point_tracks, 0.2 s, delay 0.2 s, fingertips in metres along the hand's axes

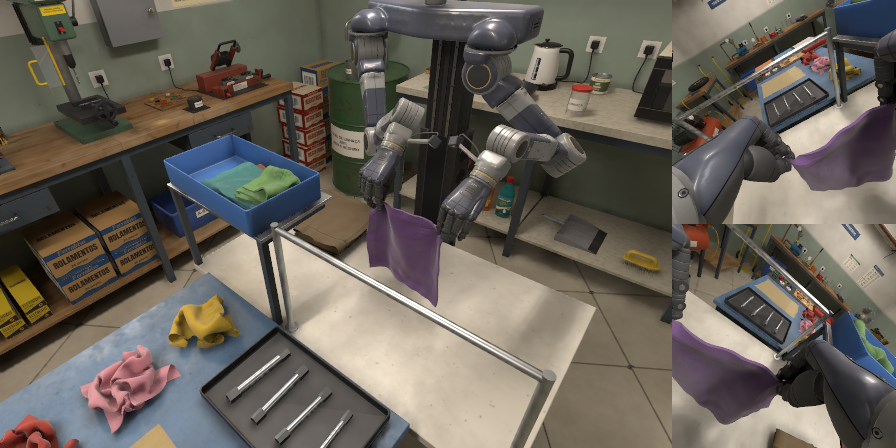R 112 -51 1030, -2 85 52, -66 38 -65, 0, tips 12 40 124, 22 52 126, 2 51 126, -12 47 121, -28 49 109. L 251 16 928, -18 76 63, 66 -38 65, 0, tips 10 -40 125, 22 -50 125, 1 -53 127, -12 -47 121, -27 -49 109. Base. Camera 845, -5 -81 -58
0: (382.0, 159.9, 0.968)
1: (380.5, 201.9, 1.037)
2: (375.9, 204.6, 1.024)
3 thumb: (0.012, 0.040, 0.124)
4 index: (0.022, 0.052, 0.126)
5 middle: (0.002, 0.051, 0.126)
6 ring: (-0.012, 0.047, 0.121)
7 little: (-0.028, 0.049, 0.109)
10: (461.7, 188.1, 0.853)
11: (444.4, 228.3, 0.935)
12: (440.2, 231.6, 0.922)
13 thumb: (0.010, -0.040, 0.125)
14 index: (0.022, -0.050, 0.125)
15 middle: (0.001, -0.053, 0.127)
16 ring: (-0.012, -0.047, 0.121)
17 little: (-0.027, -0.049, 0.109)
base: (0.000, 0.000, 0.000)

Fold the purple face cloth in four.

0: (382.5, 158.8, 0.975)
1: (381.1, 200.7, 1.043)
2: (376.6, 203.3, 1.030)
3 thumb: (0.021, 0.081, 0.101)
4 index: (0.019, 0.027, 0.114)
5 middle: (0.005, 0.037, 0.119)
10: (462.2, 186.9, 0.859)
11: (444.9, 227.0, 0.940)
12: (440.7, 230.3, 0.927)
13 thumb: (0.020, -0.082, 0.101)
14 index: (0.018, -0.026, 0.113)
15 middle: (0.005, -0.039, 0.119)
16 ring: (-0.012, -0.047, 0.122)
